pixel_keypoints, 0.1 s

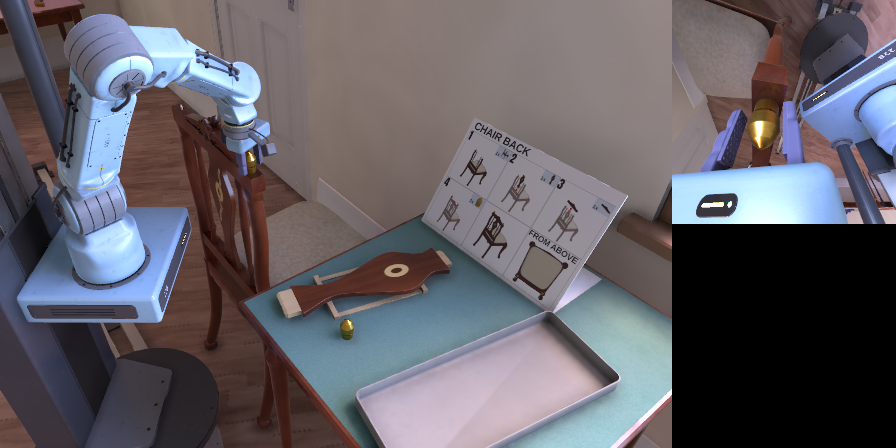R -203 -123 1224, 0 79 62, -51 53 -68, 44. Base. Camera 1645, 0 -78 -62

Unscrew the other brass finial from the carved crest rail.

R400341504418408497392420511 B500500500
